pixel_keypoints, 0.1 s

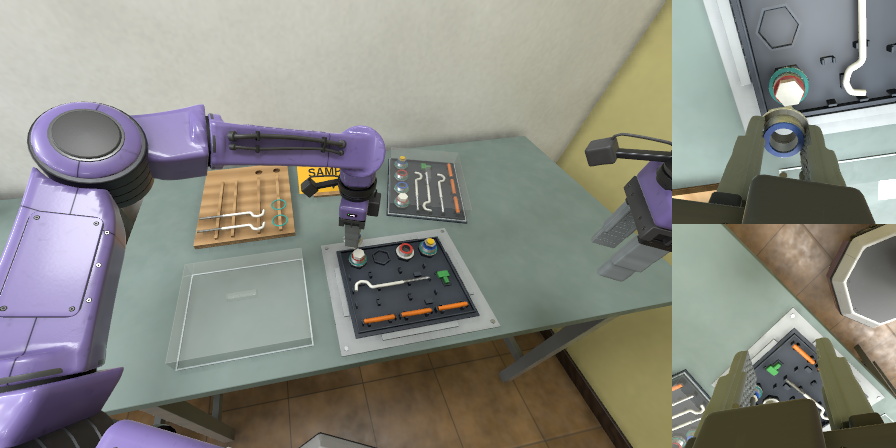R 377 41 400, 0 67 74, -41 68 -61, 50. L 37 22 627, -1 67 74, -19 72 -66, 31. Base. Camera 1434, 0 -67 -74

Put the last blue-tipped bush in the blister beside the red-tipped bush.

R849443500768516500777572500 L551464539543534540545511529
